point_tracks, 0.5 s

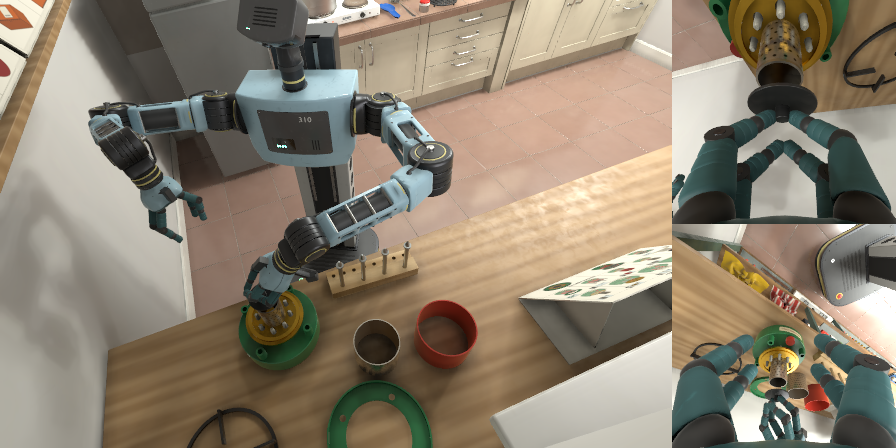R -364 2 844, 28 70 66, 56 -68 48, 61, tips 18 -38 131, 19 39 131, -19 38 131, -19 -38 131. L -179 151 777, -57 55 61, 8 77 -63, 10, tips 18 11 131, 19 -15 131, -19 -6 130, -19 6 130. Base. Camera 1650, -9 -62 -78
0: (154.4, 185.8, 0.764)
1: (172.1, 235.3, 0.824)
2: (197.5, 212.7, 0.863)
3: (0.018, -0.038, 0.131)
4: (0.019, 0.039, 0.131)
5: (-0.019, 0.038, 0.131)
6: (-0.019, -0.038, 0.131)
10: (280.4, 264.7, 0.704)
11: (254.3, 296.6, 0.768)
12: (255.2, 284.6, 0.786)
13: (0.018, 0.011, 0.131)
14: (0.019, -0.015, 0.131)
15: (-0.019, -0.006, 0.130)
16: (-0.019, 0.006, 0.130)
base: (0.000, 0.000, 0.000)

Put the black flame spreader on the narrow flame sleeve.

0: (154.5, 185.9, 0.764)
1: (172.1, 235.4, 0.824)
2: (197.6, 212.7, 0.863)
3: (0.019, -0.039, 0.131)
4: (0.019, 0.038, 0.131)
5: (-0.019, 0.039, 0.131)
6: (-0.019, -0.039, 0.131)
10: (279.9, 265.2, 0.715)
11: (254.3, 294.5, 0.782)
12: (254.9, 286.7, 0.794)
13: (0.018, 0.007, 0.130)
14: (0.019, -0.007, 0.128)
15: (-0.019, -0.001, 0.128)
16: (-0.019, 0.001, 0.128)
